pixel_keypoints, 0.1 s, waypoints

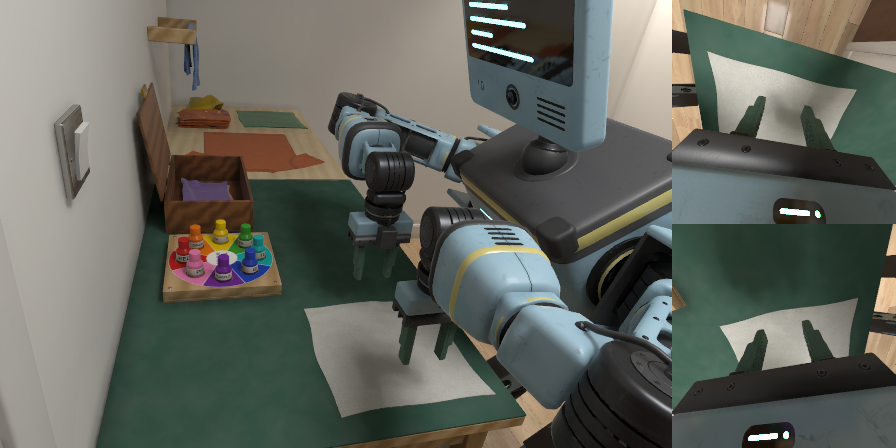R 71 93 890, -10 89 45, 95 -4 30, 50. L 134 197 700, -10 89 44, -96 3 -29, 50. Base. Camera 551, 11 -89 -44

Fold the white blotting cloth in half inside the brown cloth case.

R543522513518603513550598512 L599635517563731516603722516 B500500500
